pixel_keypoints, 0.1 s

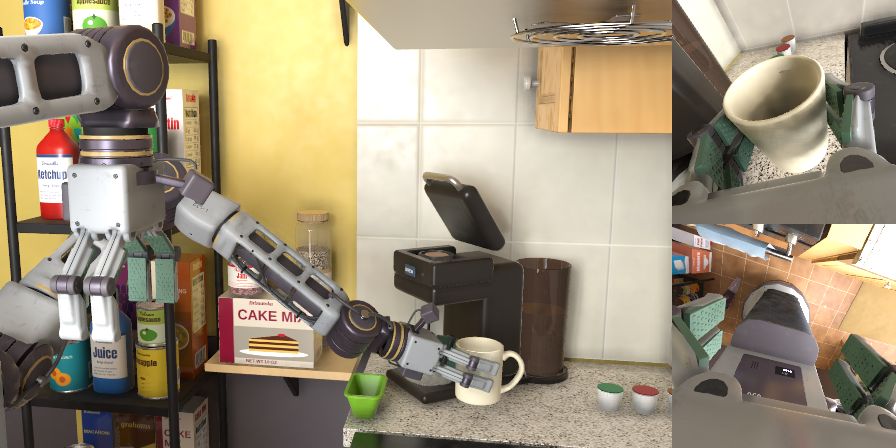R -199 89 643, 0 99 16, -18 16 -97, 112. L 241 242 1165, 92 31 24, 19 17 -97, 78. Camera 532, 0 -99 -16

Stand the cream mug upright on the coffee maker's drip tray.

R285451501321611501254673501 L558675515627714526609689511
